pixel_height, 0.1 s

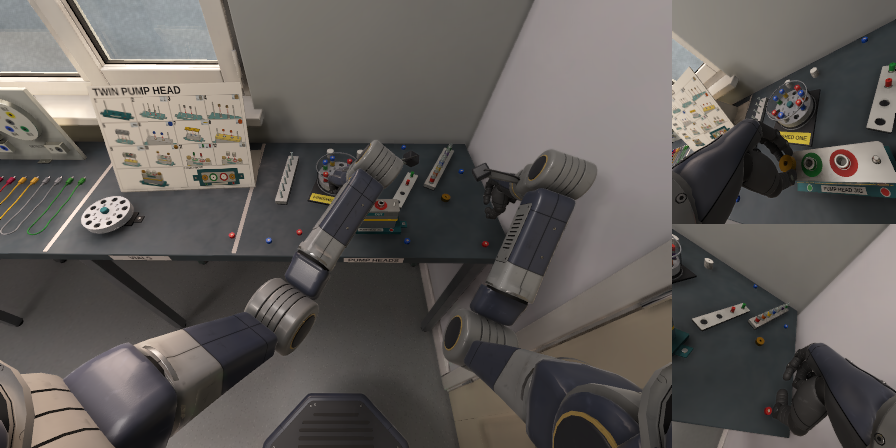R 362 507 440, -1 100 -1, 24 1 97, 5, tips 17 32 107, 18 62 108, 6 43 74, -9 40 66, -21 39 59. L 39 534 493, -1 100 -1, 42 -1 -91, 18, tips 16 -30 124, 24 -63 125, 6 -63 125, -10 -40 63, -21 -39 57. Base. Head 0 52. Camera 635, 0 79 61, 100 0 0

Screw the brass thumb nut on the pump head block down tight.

R486208128500500500499t500501499i500500500m500500500l500500500 L350199101500555499485t501487496i499506498m500505498r500500498l501499499 B500500500
